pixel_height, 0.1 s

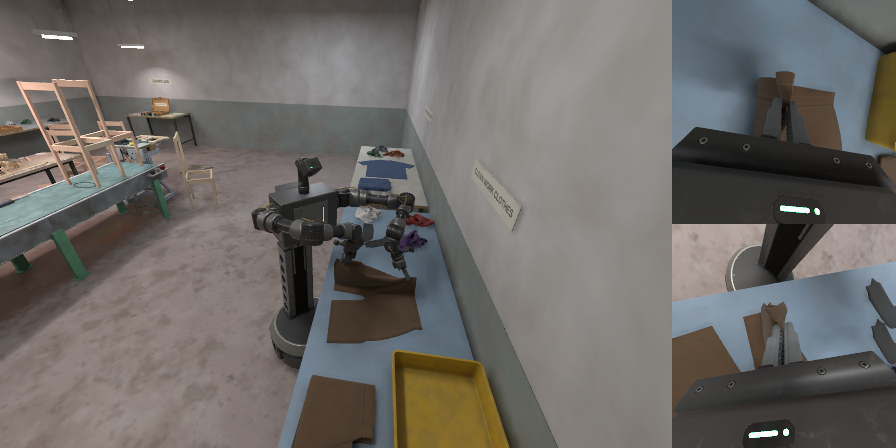R 55 982 1274, -27 86 43, 17 -40 90, 4. L 423 1041 1203, 45 81 -38, -19 -32 -93, 9. Base. Camera 1180, 1 50 86, 100 -2 0

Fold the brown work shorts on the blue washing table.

R342259198500498500498 L407275138500498500499 B500500493
